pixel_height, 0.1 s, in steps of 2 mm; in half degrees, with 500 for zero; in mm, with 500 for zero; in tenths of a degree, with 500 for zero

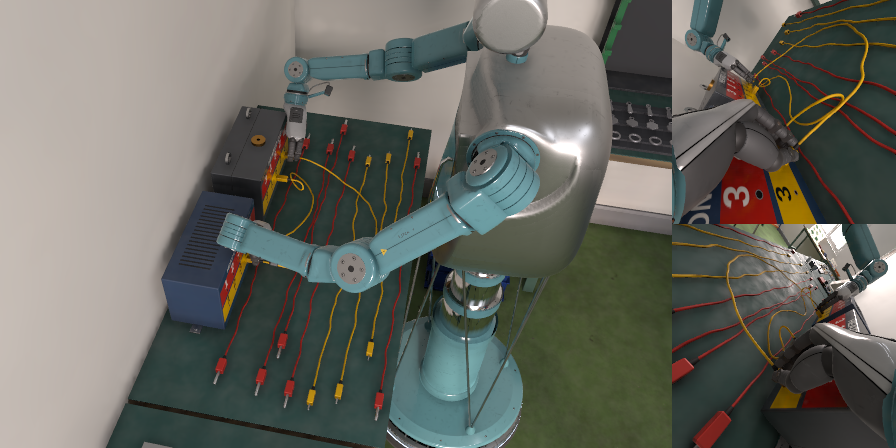R -77 1222 1389, -11 99 1, -4 0 -100, 4, tips 15 41 123, 20 60 125, 5 60 127. L -149 1221 1020, -11 99 3, -27 0 -96, 4, tips 16 -35 124, 25 -53 126, 8 -55 127. Base. Camera 2048, 2 73 68, 100 -3 0

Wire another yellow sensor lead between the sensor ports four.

R292152413500501500496t502518491i500487494m500487492 L255256413500500500496t502476489i496510495m498512492 B500500500
